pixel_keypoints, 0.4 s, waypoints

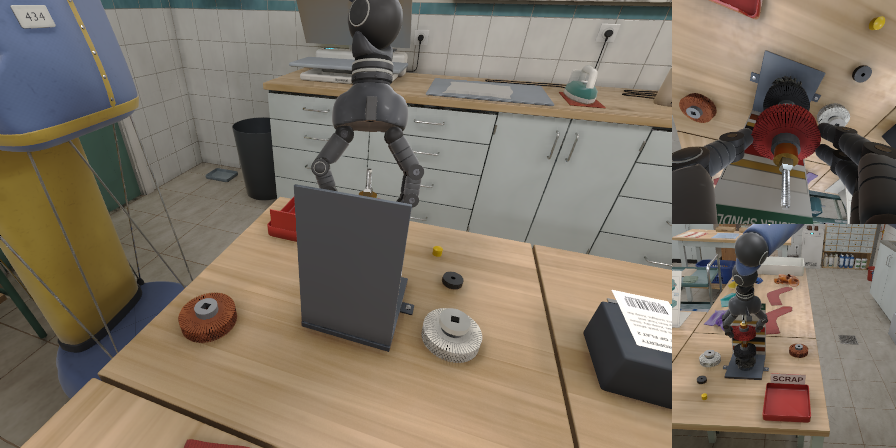R 45 -30 538, -4 98 19, 100 5 -5, 81, tips 0 -51 177, 15 52 178, -15 54 178. Camera 460, 1 -84 -54

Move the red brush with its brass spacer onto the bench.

R536241393501375397561380398t500513499i500488499m500486499
